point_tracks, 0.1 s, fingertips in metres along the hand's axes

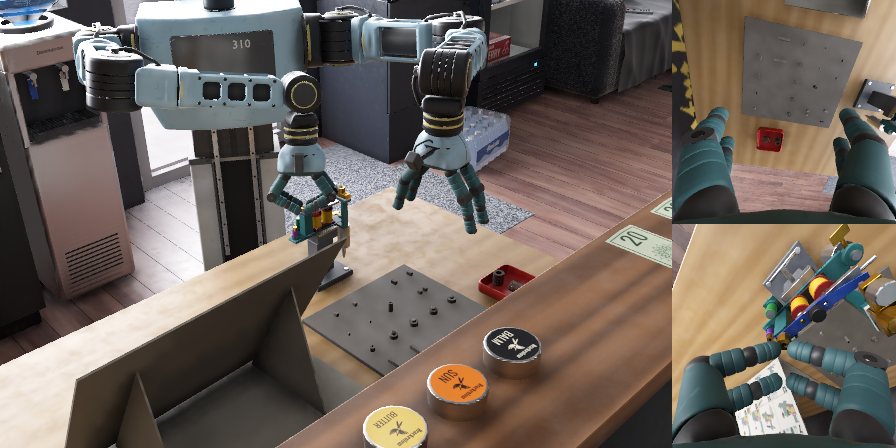R -58 -15 1381, 2 95 30, 100 0 -6, 5, tips 19 -10 109, 19 11 109, -19 9 109, -19 -9 109. L 163 -24 1210, 3 87 49, -79 -28 55, 112, tips 18 66 131, 19 -66 131, -19 -66 131, -19 66 131. Base. Camera 1639, -3 -87 -49
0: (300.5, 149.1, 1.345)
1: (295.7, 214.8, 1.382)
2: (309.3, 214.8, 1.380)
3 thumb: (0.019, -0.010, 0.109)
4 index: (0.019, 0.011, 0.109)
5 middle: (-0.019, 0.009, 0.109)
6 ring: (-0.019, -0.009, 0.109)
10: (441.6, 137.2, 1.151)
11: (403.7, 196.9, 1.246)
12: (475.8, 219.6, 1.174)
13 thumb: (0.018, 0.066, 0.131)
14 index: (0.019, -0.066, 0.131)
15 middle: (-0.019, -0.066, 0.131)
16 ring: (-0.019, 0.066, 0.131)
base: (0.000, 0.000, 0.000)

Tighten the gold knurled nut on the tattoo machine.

0: (300.3, 150.8, 1.347)
1: (298.2, 216.7, 1.383)
2: (309.3, 216.1, 1.383)
3 thumb: (0.019, -0.005, 0.109)
4 index: (0.019, 0.007, 0.109)
5 middle: (-0.019, 0.004, 0.109)
6 ring: (-0.019, -0.004, 0.109)
10: (441.9, 137.4, 1.151)
11: (403.9, 197.1, 1.246)
12: (476.0, 219.9, 1.174)
